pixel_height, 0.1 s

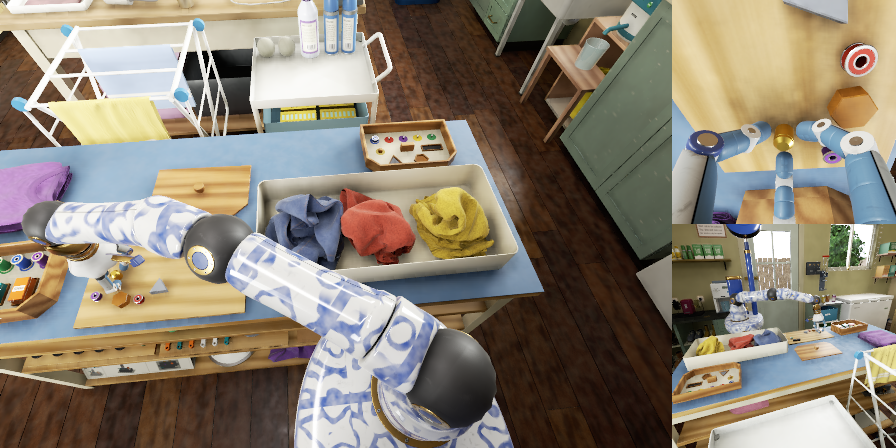R -514 709 317, -17 98 8, -56 -3 -83, 29, tips 0 -23 146, 19 11 146, -19 11 146. Base. Camera 737, 0 84 54, 100 0 0

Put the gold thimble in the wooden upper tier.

R113273029500500500491t500504500i496498500m504497500
